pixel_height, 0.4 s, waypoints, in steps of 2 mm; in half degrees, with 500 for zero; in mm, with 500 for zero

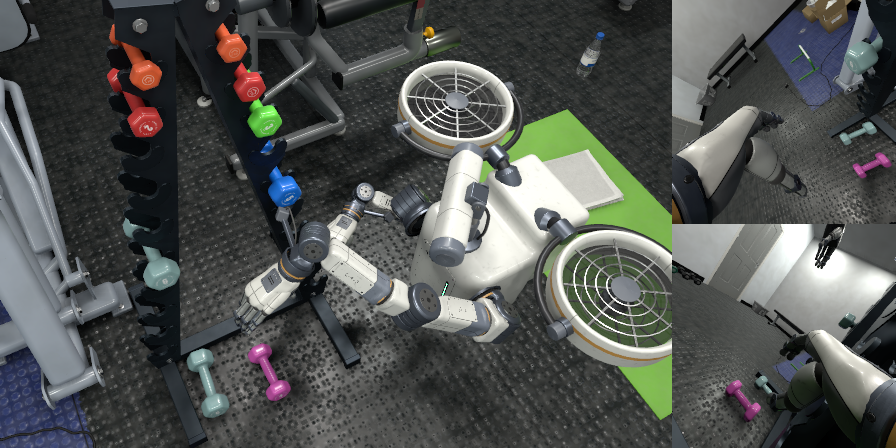R 43 1503 889, -30 77 -56, -38 -63 -67, 64, tips 15 7 124, 24 86 125, 6 86 125, -10 40 66, -21 39 60. L -107 1143 569, 0 100 0, 88 0 48, 96, tips 15 12 123, 21 -106 124, 4 -106 125, -13 -107 122, -28 -104 102. Camera 1872, 3 83 56, 100 -3 0

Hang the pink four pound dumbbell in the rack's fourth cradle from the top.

R312309123528525481499t500500500i500499500m500500500r500500499l500500500 L265305365
